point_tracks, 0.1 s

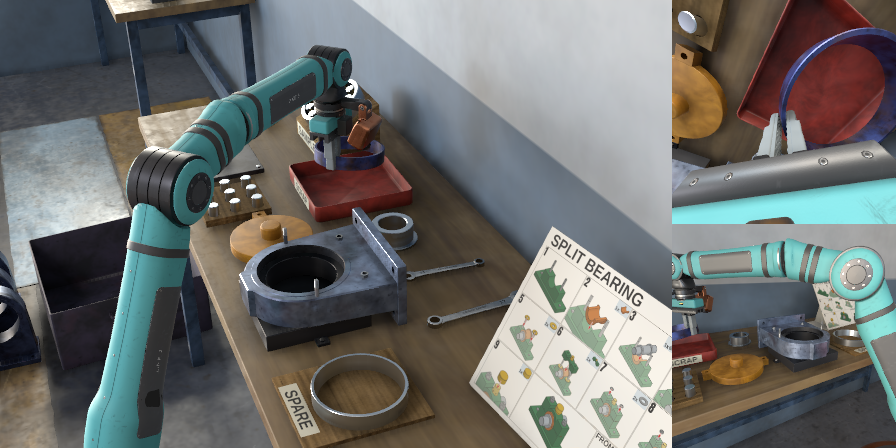R -6 -136 2121, 5 87 49, 48 -45 75, 9. Camera 1054, -5 -86 -50
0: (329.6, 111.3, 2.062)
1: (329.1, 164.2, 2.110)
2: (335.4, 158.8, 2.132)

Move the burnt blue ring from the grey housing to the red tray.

0: (328.6, 114.9, 2.057)
1: (329.5, 166.6, 2.111)
2: (333.9, 162.7, 2.126)
